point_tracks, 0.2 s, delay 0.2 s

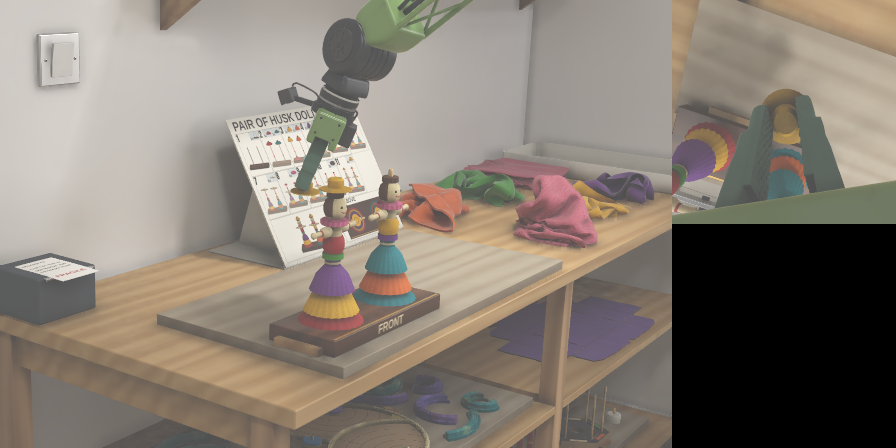R -57 -59 1812, -39 88 29, 5 -29 96, 21. Camera 1389, 3 -97 -24
0: (328.6, 119.6, 1.778)
1: (298.9, 189.9, 1.792)
2: (301.0, 183.3, 1.832)

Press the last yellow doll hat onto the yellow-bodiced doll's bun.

0: (377.1, 85.2, 1.741)
1: (346.4, 156.9, 1.758)
2: (347.8, 151.9, 1.792)
